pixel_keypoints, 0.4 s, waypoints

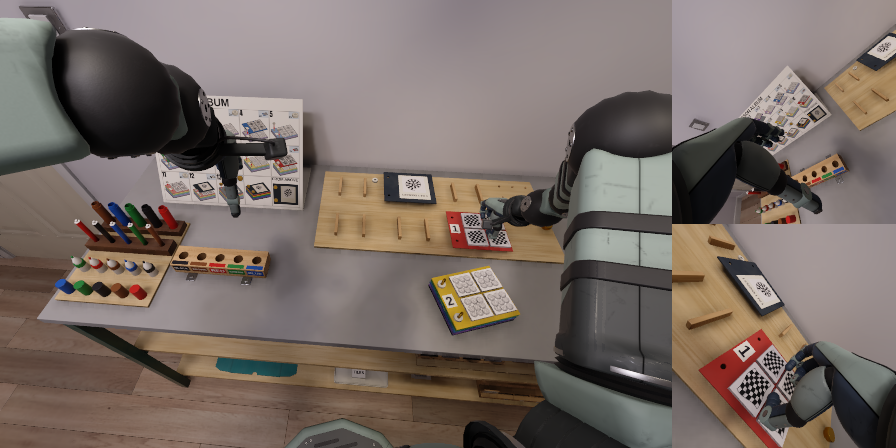R 374 6 753, 0 63 78, 2 -78 63, 23, tips 14 15 91, 13 64 91, 5 37 62, -8 33 55. L -148 -57 441, 0 63 77, 21 76 -62, 81, tips 13 10 103, 18 -89 104, 3 -89 105, -11 -90 102. Base. Camera 1458, 0 -63 -77

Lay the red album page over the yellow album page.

R669442521650505516646482521t500500500i500499500m500500500r500500499 L372329499 B500500500
